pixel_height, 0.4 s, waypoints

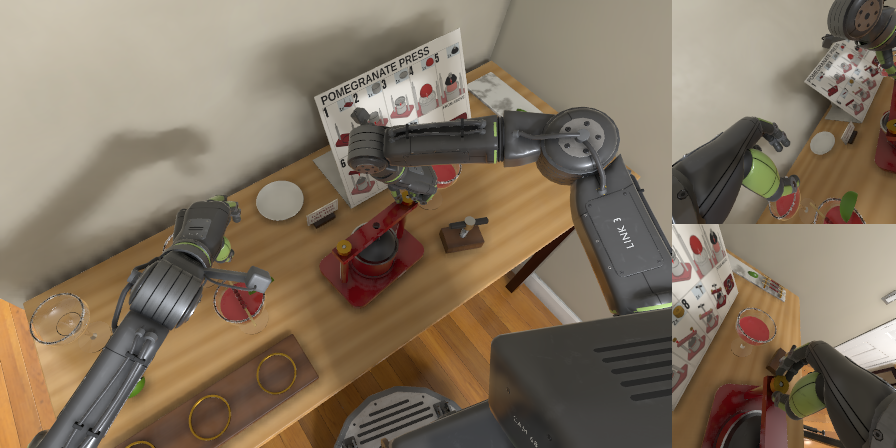R 133 722 481, -3 100 -1, 96 3 27, 21, tips 14 29 124, 24 65 125, 5 65 125, -10 43 56, -22 42 51. L -190 608 330, 0 95 31, -1 31 -95, 44, tips 15 -18 124, 24 -77 125, 7 -76 125, -10 -41 66, -21 -40 59. Base. Camera 915, -2 87 50, 100 2 0

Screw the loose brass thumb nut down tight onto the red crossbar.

R408194193500500499507t500495501i500504500m500504500r500500500l501499501 L229234307t500500500i500500500m500500500r500500500l500500500 B500500500
